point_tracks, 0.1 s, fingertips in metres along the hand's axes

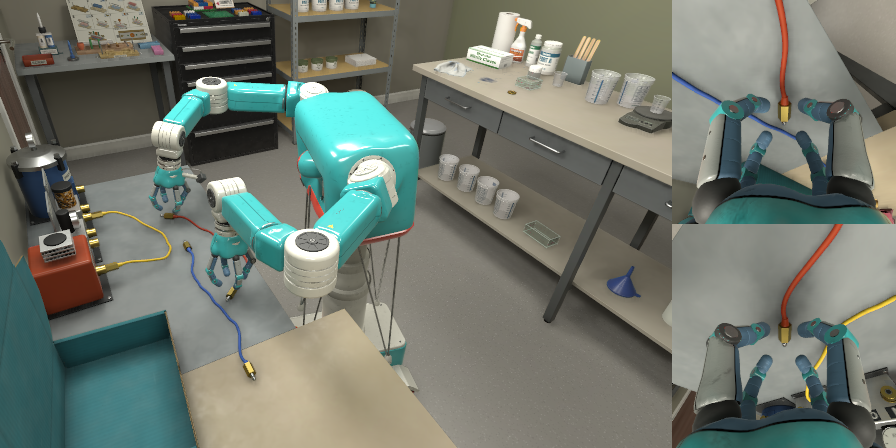R -476 -57 1285, -19 80 56, -73 27 -63, 45, tips 0 -29 123, 29 0 123, 0 29 123, -29 0 123. L -245 127 1050, -6 88 46, 84 -20 50, 45, tips 0 29 123, 29 0 123, 0 -29 123, -29 0 123. Base. Camera 768, 5 -81 -58
0: (168.5, 166.6, 1.217)
1: (179.9, 200.5, 1.305)
2: (158.2, 205.9, 1.264)
3 thumb: (0.000, -0.029, 0.123)
4 index: (0.029, 0.000, 0.123)
5 middle: (0.000, 0.029, 0.123)
6 ring: (-0.029, 0.000, 0.123)
10: (228.2, 232.4, 0.994)
11: (243.6, 273.6, 1.066)
12: (217.1, 280.9, 1.033)
13 thumb: (0.000, 0.029, 0.123)
14 index: (0.029, 0.000, 0.123)
15 middle: (0.000, -0.029, 0.123)
16 ring: (-0.029, 0.000, 0.123)
base: (0.000, 0.000, 0.000)

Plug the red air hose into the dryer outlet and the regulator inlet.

0: (169.6, 170.5, 1.223)
1: (181.0, 204.0, 1.311)
2: (159.2, 209.4, 1.271)
3 thumb: (0.000, -0.030, 0.123)
6 ring: (-0.030, 0.000, 0.123)
10: (228.8, 236.3, 1.000)
11: (244.1, 277.1, 1.072)
12: (217.5, 284.2, 1.040)
